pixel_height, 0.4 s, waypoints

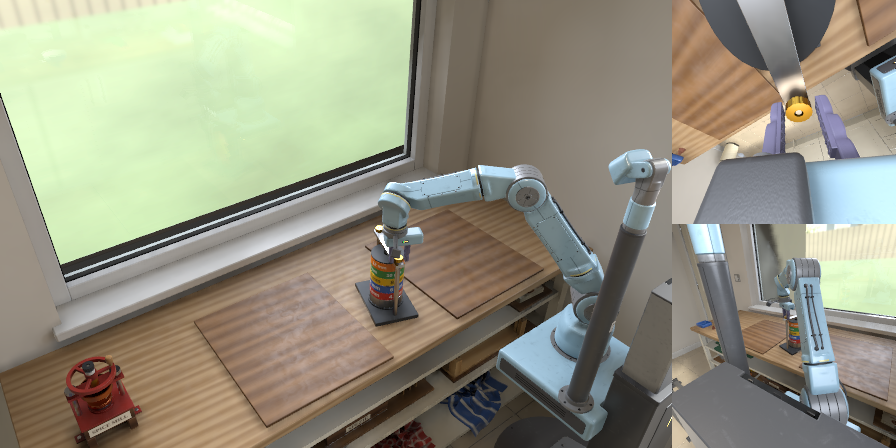R 155 1007 1311, 0 100 0, 99 0 17, 32. Base. Camera 1241, 0 56 83, 100 1 0

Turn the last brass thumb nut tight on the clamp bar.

R396259234500397500500 B500500500
